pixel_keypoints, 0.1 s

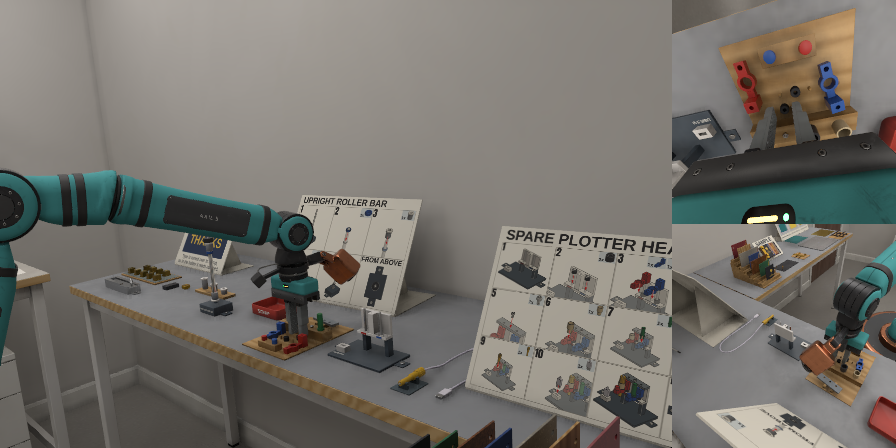R -84 235 1326, 7 98 18, -70 -8 71, 23. Camera 491, -8 -98 -18

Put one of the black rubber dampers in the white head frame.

R457585501468666501455659501
